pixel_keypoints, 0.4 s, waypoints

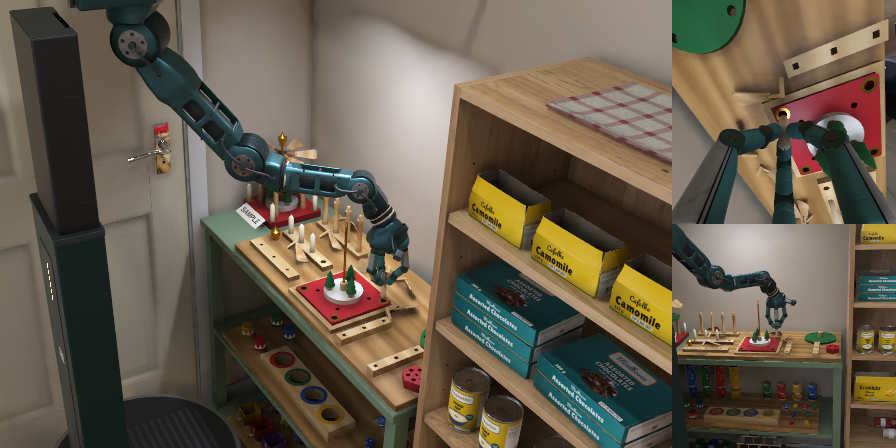R 115 129 1982, -4 87 50, -95 -19 25, 8, tips 0 -12 152, 11 6 152, -12 7 152. Base. Camera 1193, 4 -87 -50

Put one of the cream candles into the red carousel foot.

R551516501551582501543580500t500512494i484491490m516491490
